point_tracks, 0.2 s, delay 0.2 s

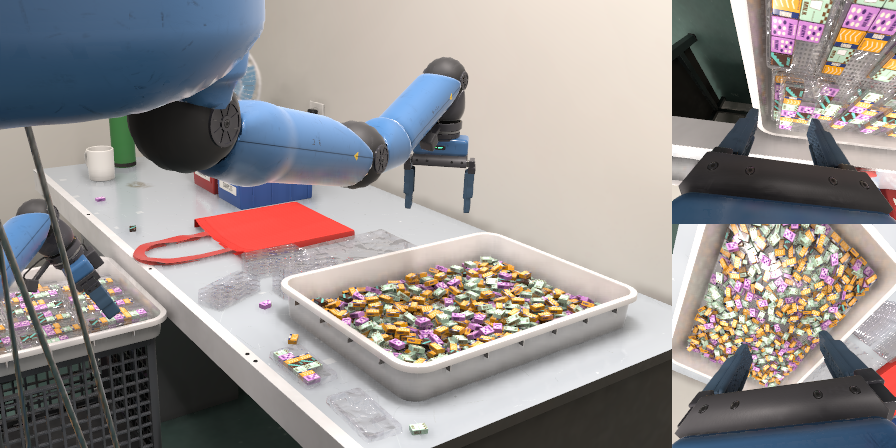R 185 -39 1418, -1 95 32, -98 -8 18, 94. L -459 158 1554, 42 75 52, -50 -29 82, 69. Camera 1410, 2 -95 -32
0: (440.5, 136.7, 1.380)
1: (468.4, 203.8, 1.407)
2: (405.5, 199.3, 1.428)
10: (69.5, 258.4, 1.492)
11: (99.5, 294.0, 1.591)
12: (110.9, 310.5, 1.518)

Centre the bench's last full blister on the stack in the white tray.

0: (440.8, 136.8, 1.379)
1: (468.7, 203.9, 1.407)
2: (405.8, 199.4, 1.428)
10: (102.0, 249.1, 1.452)
11: (134.8, 290.3, 1.540)
12: (135.1, 309.2, 1.458)
